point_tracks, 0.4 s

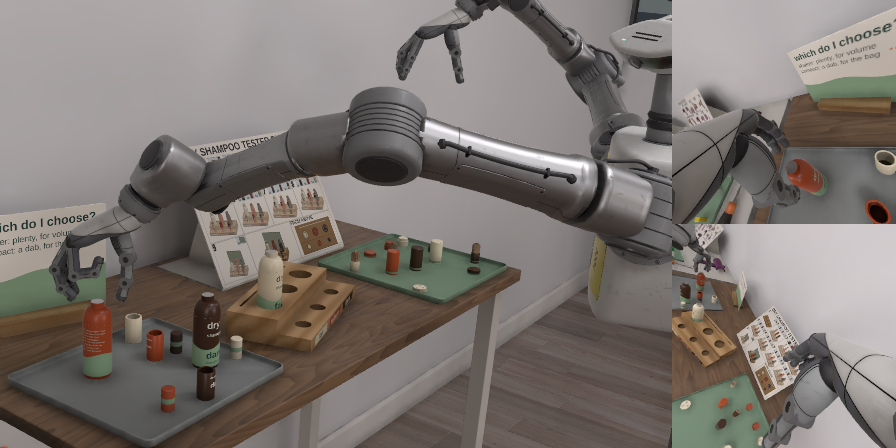R 203 -315 1899, -7 96 28, -100 -8 0, 104, tips 9 -10 133, 25 112 135, 6 113 135, -11 113 131. L -366 101 1369, -8 96 28, 100 6 6, 57, tips 13 -14 134, 26 -87 135, 6 -88 135, -11 -44 71. Base. Camera 1497, 7 -96 -28
0: (436.7, 17.1, 1.865)
1: (459.7, 77.0, 1.900)
2: (401.7, 72.5, 1.899)
3: (0.009, -0.010, 0.133)
4: (0.025, 0.112, 0.135)
5: (0.006, 0.113, 0.135)
6: (-0.011, 0.113, 0.131)
10: (96.3, 213.9, 1.335)
11: (121.8, 290.4, 1.371)
12: (70.6, 287.6, 1.366)
13: (0.013, -0.014, 0.134)
14: (0.026, -0.087, 0.135)
15: (0.006, -0.088, 0.135)
16: (-0.011, -0.044, 0.071)
base: (0.000, 0.000, 0.000)

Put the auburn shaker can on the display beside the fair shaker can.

0: (436.5, 17.1, 1.865)
1: (459.6, 77.0, 1.899)
2: (401.5, 72.6, 1.899)
5: (0.007, 0.113, 0.135)
10: (95.9, 244.0, 1.347)
11: (121.3, 319.1, 1.383)
12: (70.3, 316.4, 1.378)
13: (0.013, -0.013, 0.134)
14: (0.026, -0.088, 0.135)
